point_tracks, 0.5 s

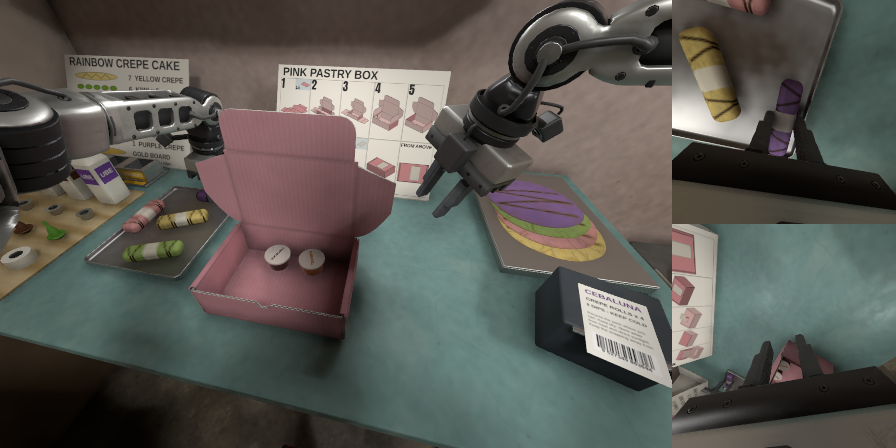R 149 -38 388, -22 57 79, 44 78 -45, 32. L -296 -76 632, -17 72 67, 16 -65 74, 28. Base. Camera 389, 0 -75 -66
0: (486.3, 130.7, 0.293)
1: (422.2, 185.9, 0.400)
2: (443.0, 211.2, 0.377)
10: (207.8, 148.0, 0.551)
11: (220.7, 186.9, 0.650)
12: (210.8, 197.9, 0.614)
base: (0.000, 0.000, 0.000)

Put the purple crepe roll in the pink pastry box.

10: (182.3, 117.6, 0.472)
11: (204.6, 167.1, 0.572)
12: (188.6, 177.4, 0.539)
